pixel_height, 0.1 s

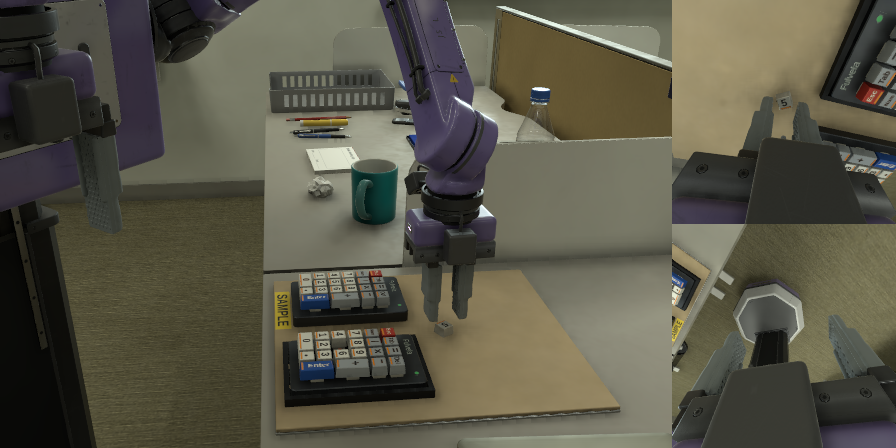R -205 196 421, 0 100 0, -57 0 -82, 94. L 131 422 706, 1 100 -2, -99 0 -16, 25. Base. Camera 466, 0 40 91, 100 1 0

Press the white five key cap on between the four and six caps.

R040238270 L449308044491462496499 B500500500
